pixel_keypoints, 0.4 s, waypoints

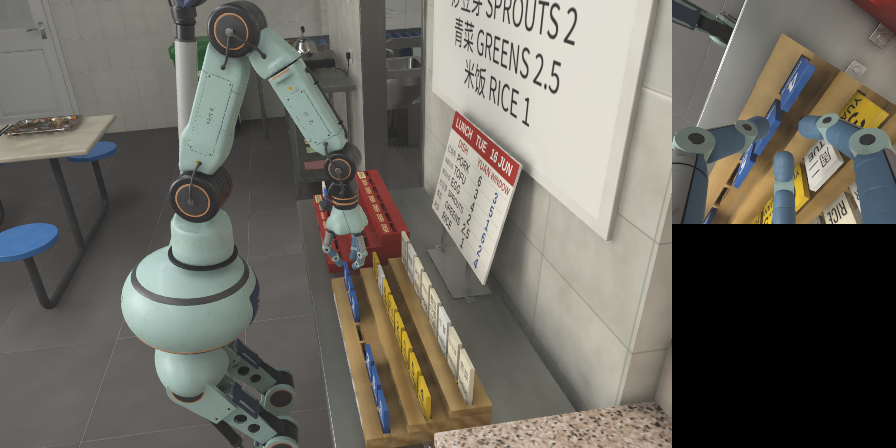R 32 86 1320, 7 88 48, 99 -12 8, 28, tips 0 -22 146, 19 11 147, -19 11 146. Base. Camera 815, -6 -88 -46

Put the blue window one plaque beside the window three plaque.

R521535389510610392536605393t500500501i500500500m500500500
